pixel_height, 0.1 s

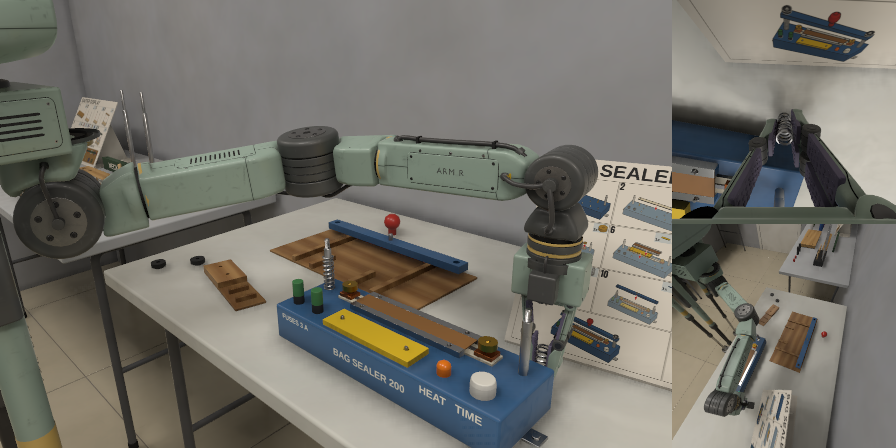R 259 417 619, 0 100 0, 82 0 -57, 17. Base. Camera 462, -1 33 94, 100 4 0

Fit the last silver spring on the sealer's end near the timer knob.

R544335075500500500493 B500500500
